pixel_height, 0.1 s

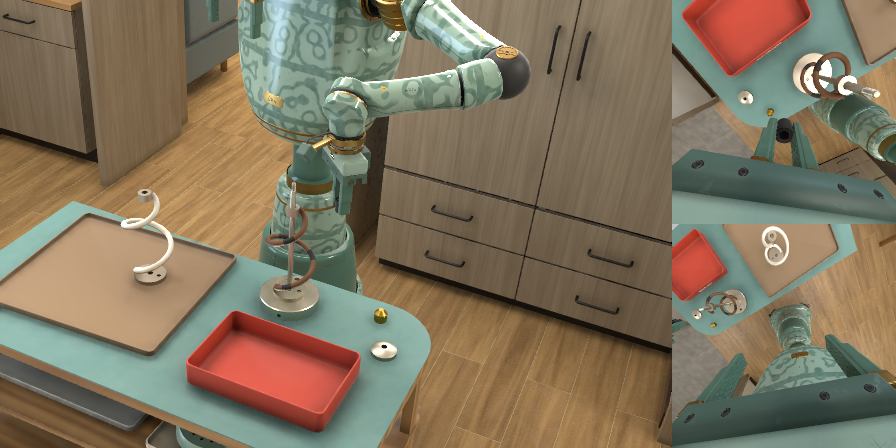R -167 590 1632, 0 100 0, -75 0 66, 110. L 61 830 1359, 0 100 1, -35 -1 94, 20. Base. Camera 1108, 3 54 84, 100 -6 0

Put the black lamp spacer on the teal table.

R233023518 L344230223499524500490 B500500500
